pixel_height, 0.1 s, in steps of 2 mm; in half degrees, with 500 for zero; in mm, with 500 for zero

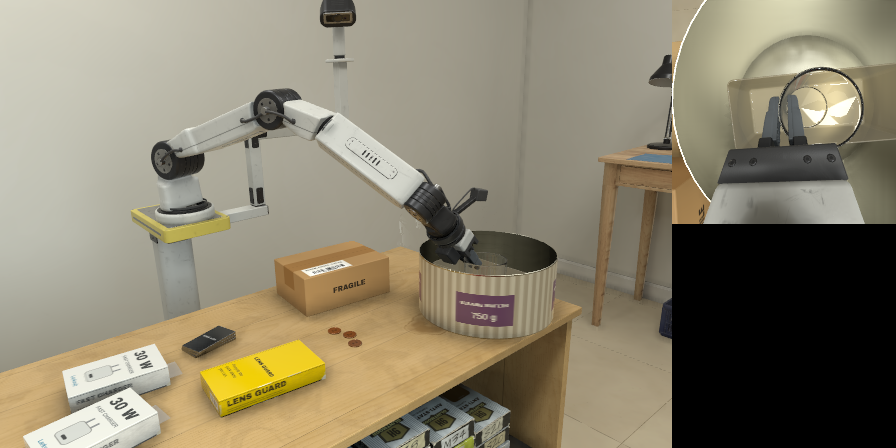R 250 374 960, 55 75 36, 61 -6 -79, 8. Camera 1339, -1 28 96, 100 5 0

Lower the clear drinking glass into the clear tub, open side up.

R471261482500500500518
